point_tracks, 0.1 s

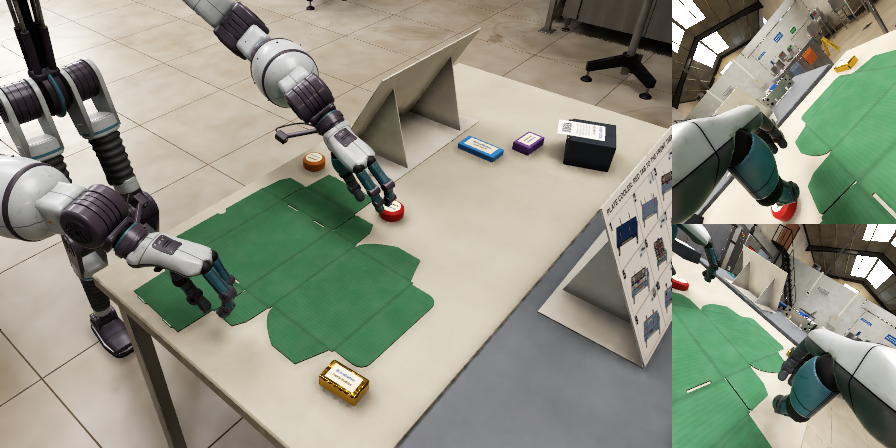R -218 142 1022, 33 80 51, 89 -8 -45, 26, tips 21 34 153, 30 80 155, 6 81 154. L 73 -55 1229, 38 79 48, -53 -24 81, 62, tips 21 -17 153, 30 -99 155, 6 -99 154. Base. Camera 1618, 0 -77 -63
0: (182.5, 250.1, 0.961)
1: (203.3, 302.0, 1.033)
2: (223.7, 301.5, 1.012)
3: (0.021, 0.034, 0.153)
4: (0.030, 0.080, 0.155)
5: (0.006, 0.081, 0.154)
10: (348.2, 150.2, 1.171)
11: (358.1, 193.6, 1.262)
12: (380.1, 201.4, 1.195)
13: (0.021, -0.017, 0.153)
14: (0.030, -0.099, 0.155)
15: (0.006, -0.099, 0.154)
base: (0.000, 0.000, 0.000)

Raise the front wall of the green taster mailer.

0: (182.5, 250.3, 0.962)
1: (203.6, 302.1, 1.033)
2: (223.6, 301.6, 1.013)
3: (0.021, 0.034, 0.154)
10: (354.4, 151.9, 1.190)
11: (364.8, 194.5, 1.280)
12: (386.4, 202.1, 1.212)
13: (0.021, -0.016, 0.153)
15: (0.006, -0.100, 0.154)
